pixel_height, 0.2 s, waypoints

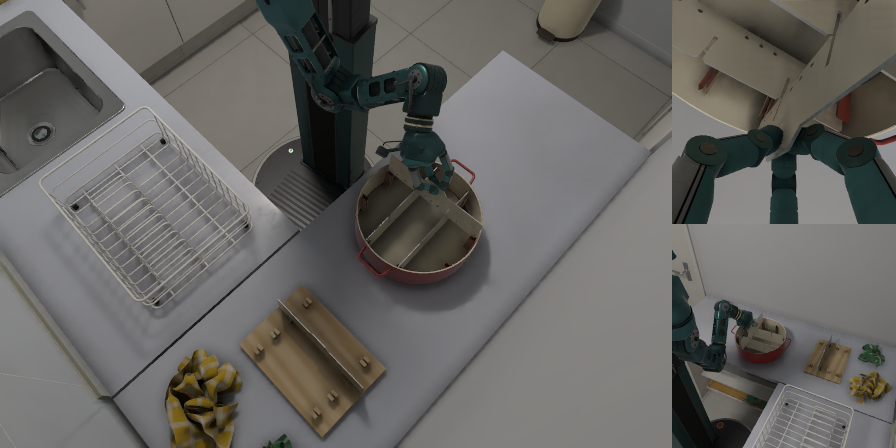R 220 963 500, 41 83 -38, 69 -1 72, 0, tips 0 -9 152, 5 3 150, -6 3 151. Base. Camera 1115, -1 92 39, 100 1 0

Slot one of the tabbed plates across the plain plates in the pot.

R435187143500500500532t500529479i471483473m528484477 B500500500
